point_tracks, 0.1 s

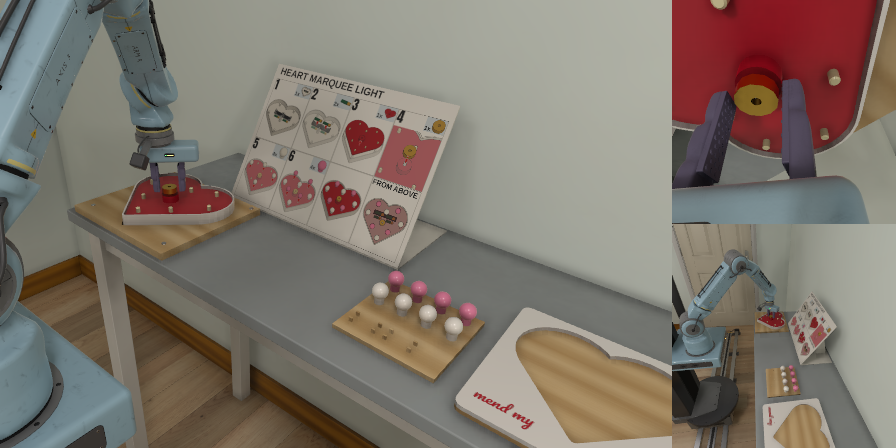R -344 -76 1045, -6 88 47, -98 5 -21, 36. Base. Camera 1303, 6 -88 -47
0: (152.7, 124.6, 0.989)
1: (173.8, 183.6, 1.050)
2: (144.1, 184.5, 1.039)
base: (0.000, 0.000, 0.000)

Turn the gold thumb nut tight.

0: (154.2, 125.9, 0.983)
1: (173.5, 182.6, 1.055)
2: (146.1, 188.7, 1.022)
